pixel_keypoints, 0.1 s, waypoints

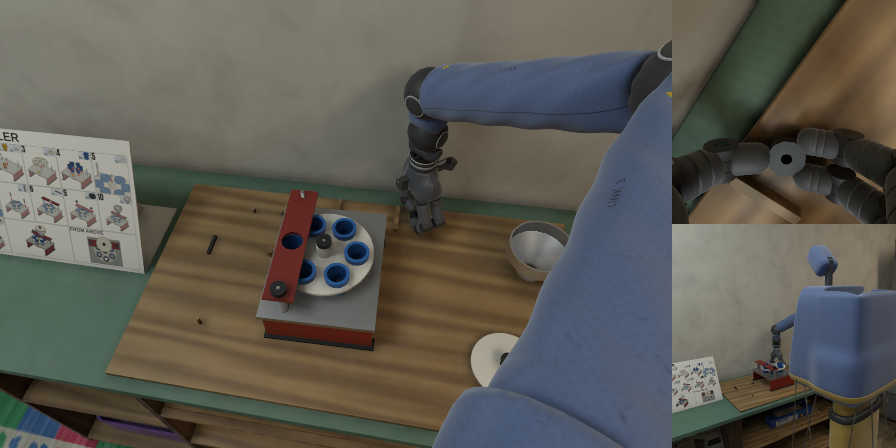R 187 -16 1128, 4 61 79, 39 72 -58, 18, tips 0 -22 157, 15 19 159, -15 18 159. Camera 907, -4 -61 -79

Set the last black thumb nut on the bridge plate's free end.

R583437501576484497580494504t500506498i500494498m500494498
